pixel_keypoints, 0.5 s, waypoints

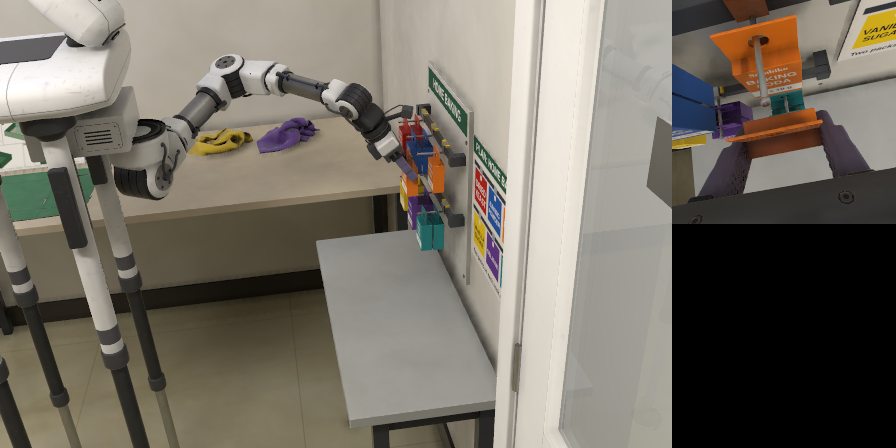R 176 -130 1740, 60 66 45, 13 47 -87, 55. Base. Camera 1093, -7 -87 -48

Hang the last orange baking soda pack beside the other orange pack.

R543360499569405497575422501 B500500500
